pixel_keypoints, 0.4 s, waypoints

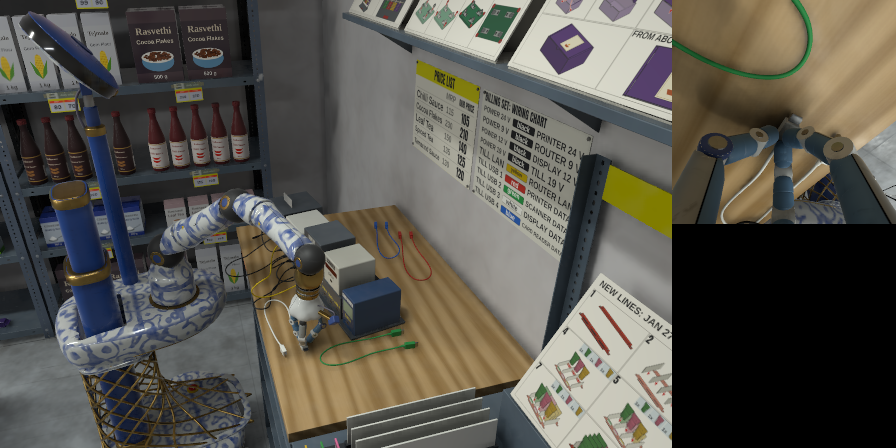R -84 303 1400, -9 87 49, -93 11 -36, 4, tips 0 -14 145, 7 3 145, -7 3 146. Base. Camera 1790, -2 -89 -46

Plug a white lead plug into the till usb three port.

R469620496471670500464672502t500501501i501502504m501501501 B500500500
